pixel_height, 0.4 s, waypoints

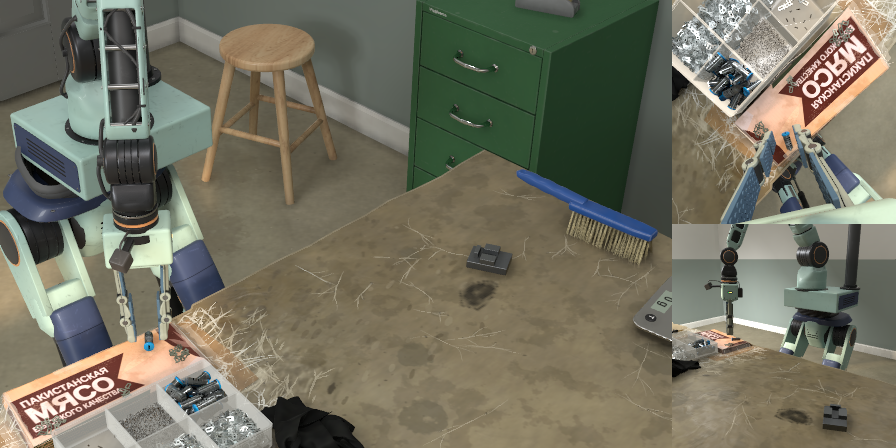R -274 1070 1310, 0 100 -6, -99 0 -14, 33. Camera 1144, 1 56 83, 100 -1 0

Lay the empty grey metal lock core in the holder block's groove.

R147340043500496499500
